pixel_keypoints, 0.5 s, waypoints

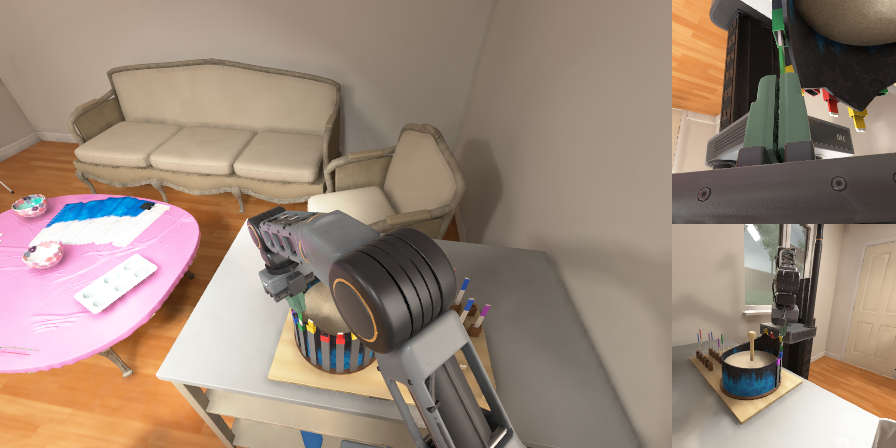R -85 174 672, 21 88 43, 77 -42 49, 1. Base. Camera 1574, 0 -75 -66

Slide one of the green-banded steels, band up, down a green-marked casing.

R447571546454642538469628550 B500500500
